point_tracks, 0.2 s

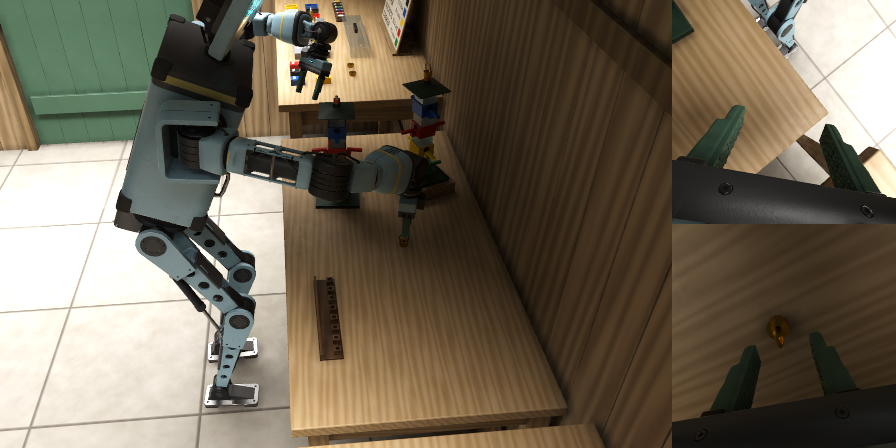R 204 8 1855, 1 79 62, 19 -61 77, 48. L -99 -450 2208, -30 90 31, -70 -43 58, 72. Base. Camera 1968, -1 -79 -61
0: (408.4, 191.8, 1.781)
1: (404.5, 233.1, 1.829)
2: (406.9, 218.8, 1.881)
10: (316.2, 57.4, 2.171)
11: (297.2, 87.6, 2.235)
12: (315.2, 96.0, 2.181)
base: (0.000, 0.000, 0.000)

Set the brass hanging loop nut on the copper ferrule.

0: (406.7, 199.2, 1.792)
1: (403.7, 240.1, 1.839)
2: (404.5, 225.6, 1.892)
10: (316.2, 57.4, 2.171)
11: (297.2, 87.7, 2.235)
12: (315.2, 96.0, 2.181)
